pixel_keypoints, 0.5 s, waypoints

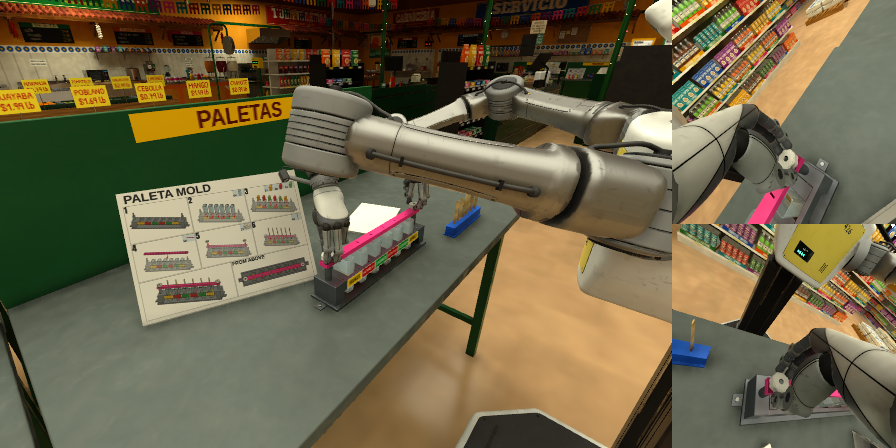R 239 -65 1015, 1 90 44, 38 40 -83, 28, tips 15 28 134, 26 71 135, 7 72 135, -11 46 60. L -18 67 754, 1 90 44, -32 -41 85, 28, tips 15 -27 134, 25 -72 135, 7 -71 135, -11 -47 60. Base. Camera 1328, -1 -90 -44

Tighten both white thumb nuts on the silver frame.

R580410499566467485587468515t499494500i500509500m500507500r500498509 L489471498478541482503546517t499505500i500493500m500491500r500503510 B500500500
